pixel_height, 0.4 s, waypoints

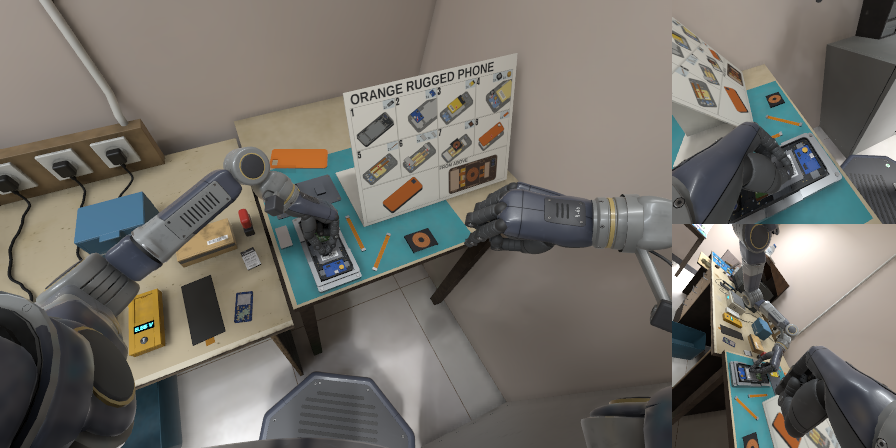R 204 382 226, -37 89 27, -88 -43 20, 0, tips 21 44 80, 17 48 124, 6 43 74, -10 40 66, -22 39 60. L -25 563 313, 10 90 -41, -95 -4 -32, 0, tips 15 -42 124, 16 -55 125, 6 -45 63, -10 -43 56, -22 -42 51. Base. Head 6 56. Camera 603, 0 83 56, 100 0 0

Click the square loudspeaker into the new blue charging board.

R472240222t500500500i500500500m500499500r500500500l500500500 L327264039501488500500t501492497i501508497m500500501r500500500l500500500 B500500500 E499500
